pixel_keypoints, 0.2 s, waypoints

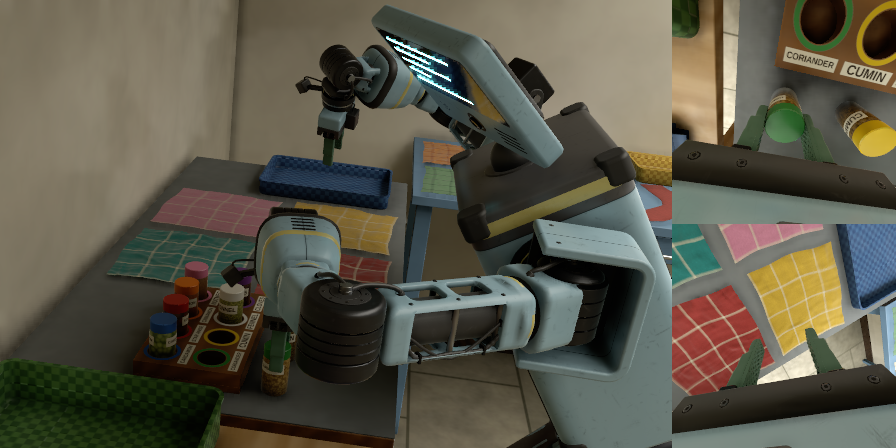R -7 -156 1799, -9 75 66, 30 -61 73, 54. L -88 204 1295, -12 93 35, 11 -33 94, 41. Base. Camera 720, 11 -93 -35

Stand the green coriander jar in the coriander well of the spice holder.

R500320500490404500501377500 L448549488443643487437668491 B501501500
